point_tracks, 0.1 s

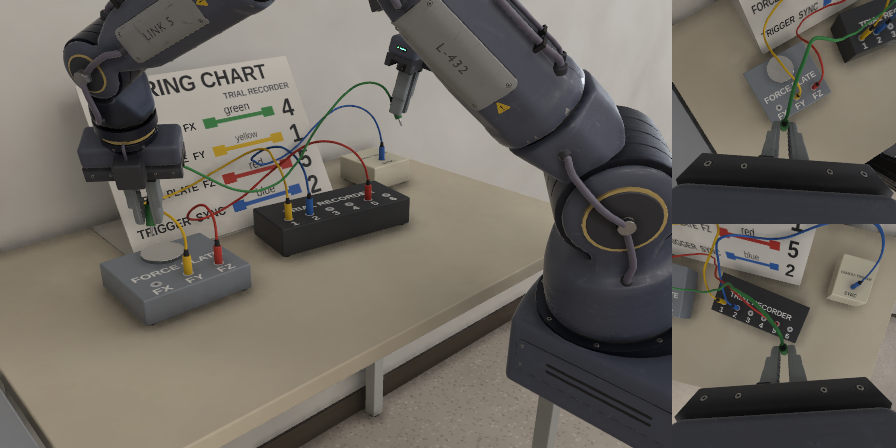R 106 -197 1105, -21 83 51, 51 -35 79, 10. L -237 -15 837, -2 71 71, 100 -5 7, 11. Base. Camera 488, -1 -92 -40
0: (418.7, 34.4, 1.044)
1: (394.6, 106.8, 1.094)
2: (402.5, 102.9, 1.117)
10: (128.5, 135.3, 0.753)
11: (160.0, 210.9, 0.839)
12: (135.1, 212.0, 0.836)
base: (0.000, 0.000, 0.000)

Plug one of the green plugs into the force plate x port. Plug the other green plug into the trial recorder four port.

0: (407.1, 42.9, 1.030)
1: (378.5, 110.9, 1.092)
2: (385.2, 108.5, 1.107)
10: (127.5, 147.3, 0.756)
11: (150.7, 213.0, 0.851)
12: (134.3, 214.3, 0.848)
